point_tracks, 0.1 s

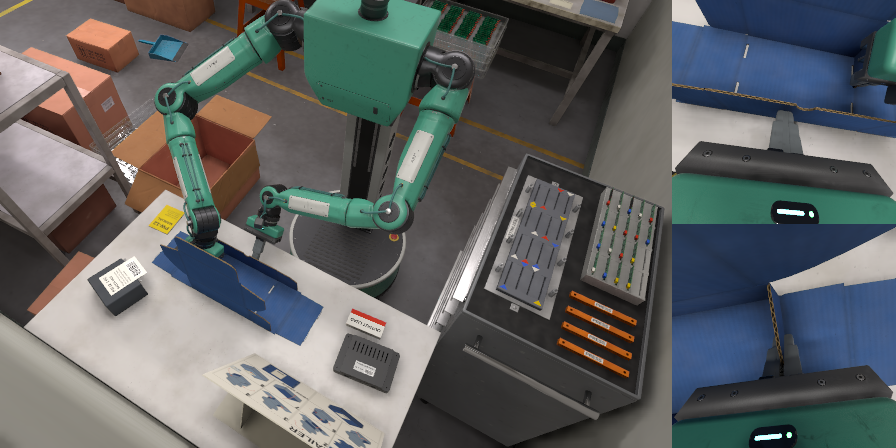R -418 145 1362, -20 75 63, -88 -42 22, 3. L -254 103 1356, -33 90 29, -89 -40 23, 0. Base. Camera 1249, 5 -56 -82
0: (203.7, 241.2, 1.286)
1: (206.5, 270.1, 1.359)
2: (200.7, 266.9, 1.364)
10: (265.6, 221.5, 1.321)
11: (252.1, 254.2, 1.358)
12: (257.5, 256.8, 1.353)
base: (0.000, 0.000, 0.000)

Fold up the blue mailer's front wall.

0: (204.6, 243.3, 1.297)
1: (207.6, 270.8, 1.374)
2: (202.5, 268.0, 1.378)
10: (261.1, 229.0, 1.314)
11: (247.7, 261.6, 1.351)
12: (253.0, 264.3, 1.347)
